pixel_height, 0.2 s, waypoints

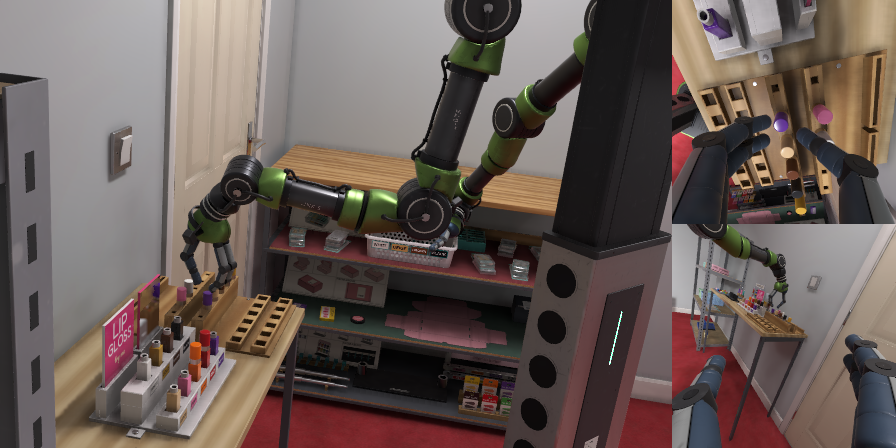R 270 592 1850, -77 -1 -63, -57 -43 70, 126, tips 0 -75 146, 12 74 147, -12 74 147. L -202 596 1392, 1 100 0, -90 1 44, 28, tips 0 23 145, 12 -22 146, -12 -22 146. Base. Camera 705, 3 31 95, 100 -10 0

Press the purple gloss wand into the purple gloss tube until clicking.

R416227113500500500500i500500500m500500500 L206281106500500500501t500500500i500500500m500499500 B500500500
